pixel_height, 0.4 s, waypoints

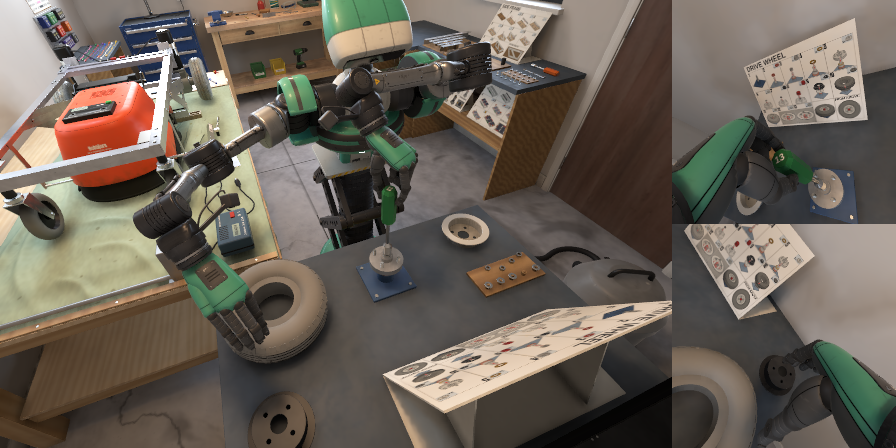R -203 499 302, 0 100 0, 73 0 -68, 96, tips 15 -10 124, 21 99 126, 4 104 126, -12 104 122, -28 102 103. L 83 412 509, -4 100 -9, -78 3 62, 13, tips 15 -27 124, 15 -66 125, 7 -45 62, -10 -43 56, -22 -42 51. Base. Camera 690, -5 69 73, 100 7 0

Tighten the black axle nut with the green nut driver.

R244313191500502500501t500499500i500504498m500500500r500500500l500500500 L388198274500522500487t500486496i502515496m500500500r500500500l500500500 B500500500
